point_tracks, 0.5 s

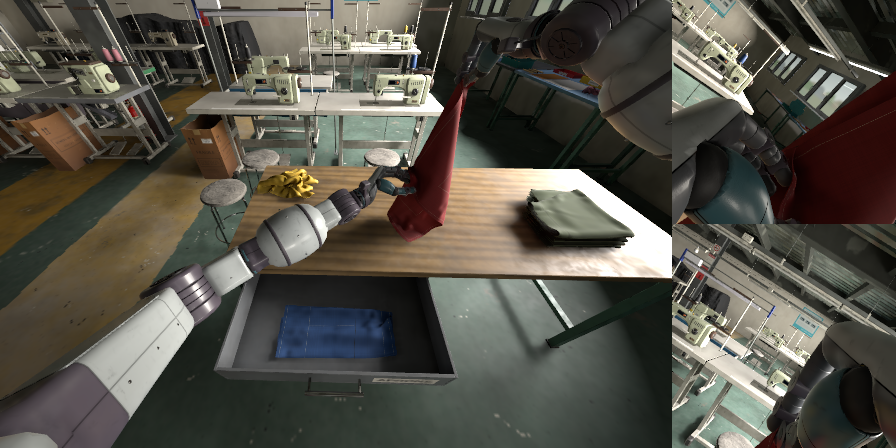R 322 -369 564, -8 18 98, -10 -98 17, 0, tips 17 51 152, 30 60 154, 3 61 154. L 240 -134 744, 98 10 16, 1 82 -57, 34, tips 21 -31 153, 30 -85 154, 6 -86 155. Base. Head 0 45. Camera 1471, 0 -71 -71
0: (501.6, 26.8, 0.446)
1: (463.7, 79.8, 0.562)
2: (462.1, 73.0, 0.566)
3: (0.017, 0.051, 0.152)
4: (0.030, 0.060, 0.154)
5: (0.003, 0.061, 0.154)
10: (372.9, 177.7, 0.725)
11: (409.0, 188.6, 0.728)
12: (405.9, 176.9, 0.760)
13: (0.021, -0.031, 0.153)
14: (0.030, -0.085, 0.154)
15: (0.006, -0.086, 0.155)
base: (0.000, 0.000, 0.000)
head: (0.000, 0.786)

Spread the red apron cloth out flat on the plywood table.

0: (501.7, 26.6, 0.446)
1: (463.8, 79.7, 0.562)
2: (462.2, 72.9, 0.565)
3: (0.026, 0.085, 0.136)
4: (0.028, 0.035, 0.142)
5: (0.007, 0.049, 0.148)
10: (372.9, 177.8, 0.725)
11: (409.0, 188.6, 0.728)
12: (405.9, 176.9, 0.759)
13: (0.021, -0.030, 0.153)
